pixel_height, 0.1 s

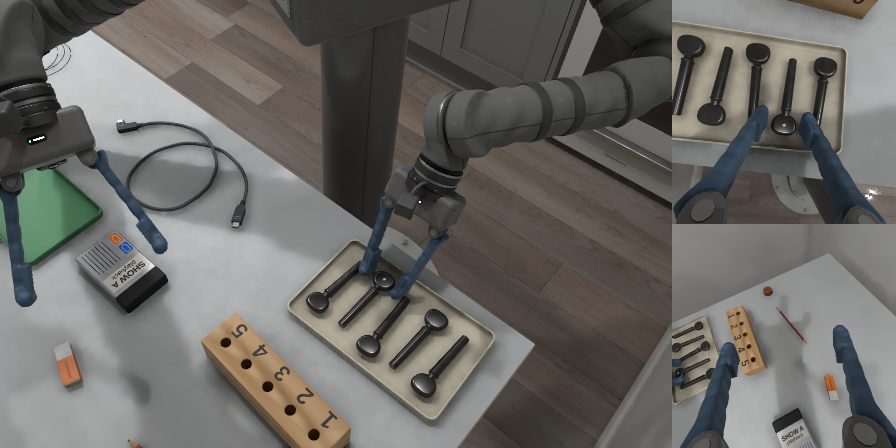R -251 549 340, 34 66 -67, -88 -2 -47, 124. L 76 767 462, -34 86 -38, -74 0 67, 42. Camera 795, 0 81 59, 100 -1 0

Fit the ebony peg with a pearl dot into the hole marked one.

L384277025
